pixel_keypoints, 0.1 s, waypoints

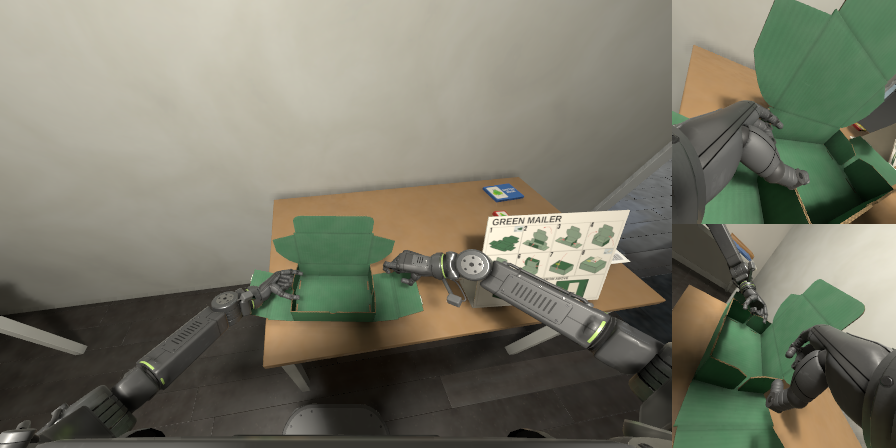R 162 147 623, -31 54 78, -87 -50 0, 22, tips 14 15 91, 14 63 92, 6 36 63, -9 34 55, -19 34 49. L -117 189 695, 96 22 20, -2 71 -70, 47, tips 14 1 104, 12 -81 105, 4 -37 62, -8 -34 55, -18 -33 50. Base. Head 0 47. Camera 709, 0 -68 -73

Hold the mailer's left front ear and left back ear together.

R583550501564584500549571500t500499500i501499500m500500500r500500500l500500500 L422580504460603508463578499t496499500i497500499m501500500l500500500 B500500500
